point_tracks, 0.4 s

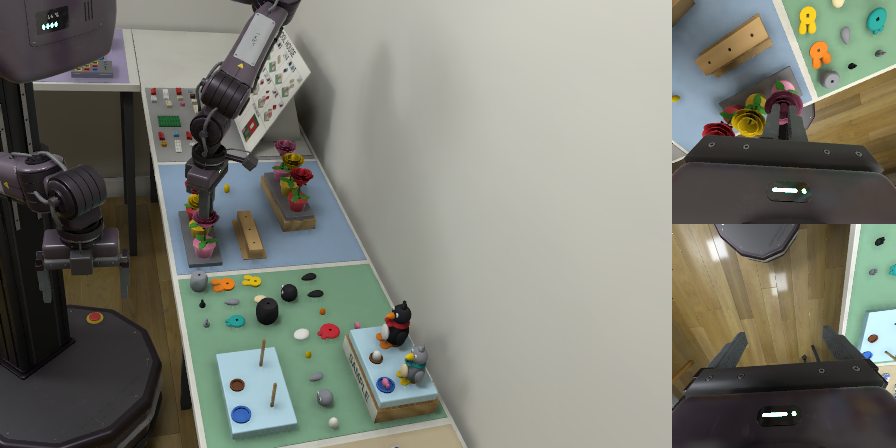R -423 115 1089, -16 79 59, 95 -3 30, 110. L -280 -31 1387, -16 79 59, -24 55 -80, 11. Base. Camera 975, 16 -79 -59
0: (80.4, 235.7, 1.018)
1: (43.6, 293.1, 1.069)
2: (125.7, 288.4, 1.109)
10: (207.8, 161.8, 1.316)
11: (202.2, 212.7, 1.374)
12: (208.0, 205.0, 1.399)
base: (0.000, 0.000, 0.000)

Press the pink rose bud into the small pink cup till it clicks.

0: (80.6, 235.7, 1.018)
1: (43.8, 293.2, 1.070)
2: (125.9, 288.5, 1.109)
10: (207.6, 165.0, 1.320)
11: (203.1, 214.2, 1.383)
12: (206.9, 209.2, 1.399)
